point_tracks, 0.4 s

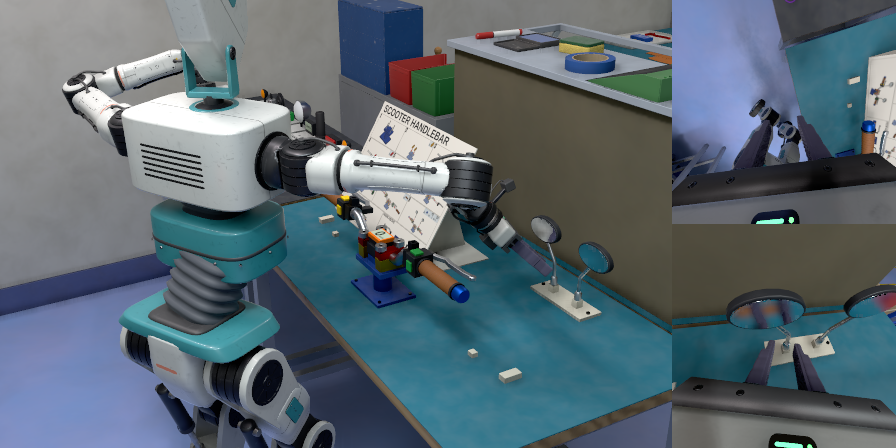R 465 93 1814, 74 59 32, 10 37 -92, 34. L -312 -187 2100, 16 95 27, 95 -22 22, 49. Base. Camera 930, -5 -91 -41
0: (504.9, 233.4, 1.776)
1: (536.7, 259.3, 1.839)
2: (544.8, 269.4, 1.789)
10: (206.6, 106.1, 2.068)
11: (228.6, 148.8, 2.108)
12: (202.7, 154.1, 2.093)
base: (0.000, 0.000, 0.000)

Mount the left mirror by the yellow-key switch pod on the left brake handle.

0: (517.2, 243.8, 1.780)
1: (548.0, 269.4, 1.845)
2: (556.9, 279.5, 1.795)
10: (206.6, 106.2, 2.068)
11: (228.6, 148.9, 2.108)
12: (202.7, 154.2, 2.093)
